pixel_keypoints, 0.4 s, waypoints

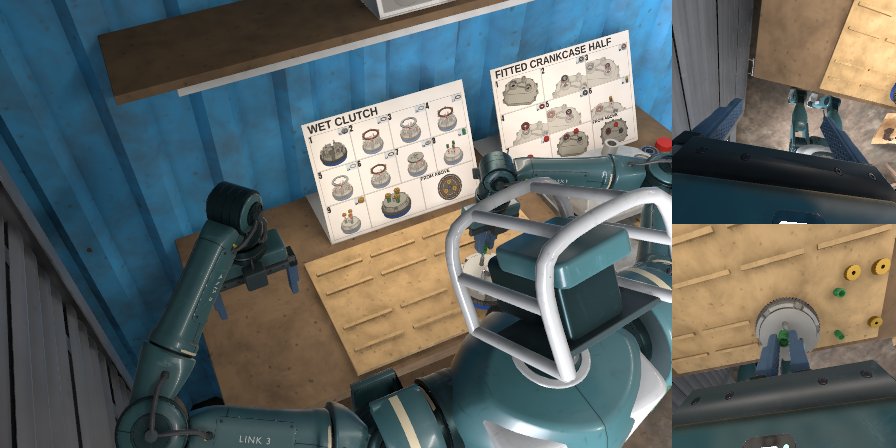R 317 44 1301, 6 68 73, 92 -32 22, 15. L -125 119 982, 6 68 73, 92 -32 22, 110. Base. Camera 1126, -6 -68 -73

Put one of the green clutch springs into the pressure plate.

R653477509642538510650533507 L409536500
